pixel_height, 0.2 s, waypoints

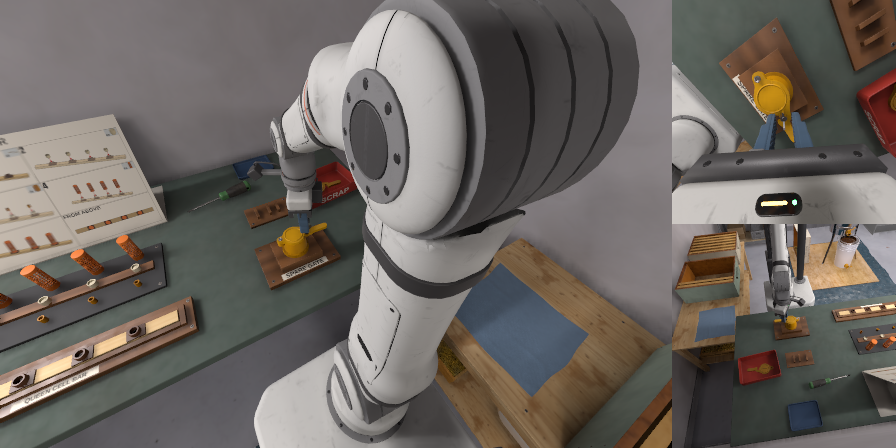R -75 454 424, 0 100 -1, -3 1 100, 22. Camera 562, 0 73 68, 100 0 0

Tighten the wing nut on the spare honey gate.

R304222108500501499508
